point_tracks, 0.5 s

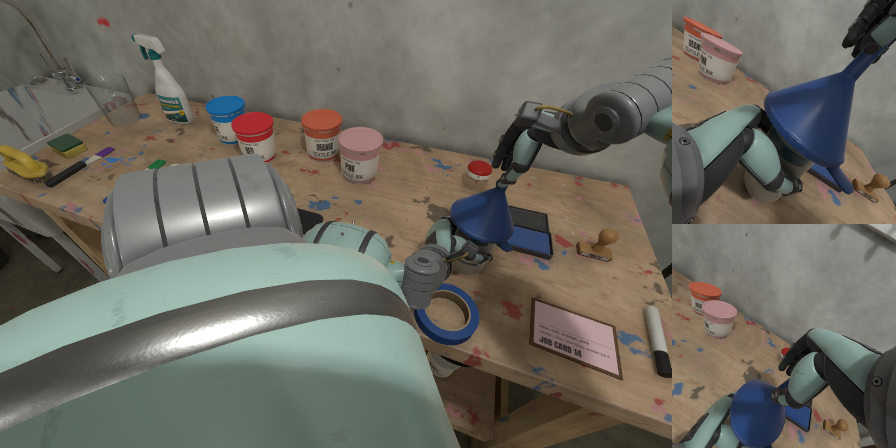R 269 -85 496, -10 57 82, 25 -78 57, 29, tips 15 25 124, 21 69 125, 4 70 125, -12 70 122. L 278 34 616, 87 16 46, 22 71 -67, 65, tips 16 -6 124, 21 -86 125, 5 -87 125, -12 -87 121. Camera 544, -1 -68 -73
0: (551.1, 105.1, 0.398)
1: (502.2, 181.3, 0.482)
2: (500.3, 160.4, 0.510)
3: (0.015, 0.025, 0.124)
4: (0.021, 0.069, 0.125)
5: (0.004, 0.070, 0.125)
6: (-0.012, 0.070, 0.122)
10: (429.7, 231.2, 0.561)
11: (485.2, 256.6, 0.587)
12: (462.8, 224.9, 0.644)
13: (0.016, -0.006, 0.124)
14: (0.021, -0.086, 0.125)
15: (0.005, -0.087, 0.125)
16: (-0.012, -0.087, 0.121)

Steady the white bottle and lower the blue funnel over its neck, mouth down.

0: (581.5, 54.1, 0.344)
1: (521.1, 153.3, 0.424)
2: (516.9, 125.4, 0.461)
3: (0.015, 0.017, 0.124)
4: (0.021, 0.076, 0.125)
5: (0.004, 0.077, 0.125)
6: (-0.012, 0.076, 0.121)
10: (428.9, 231.4, 0.563)
11: (482.0, 253.8, 0.594)
12: (463.5, 227.7, 0.642)
13: (0.014, -0.028, 0.123)
14: (0.021, -0.075, 0.125)
15: (0.004, -0.080, 0.125)
16: (-0.012, -0.083, 0.121)
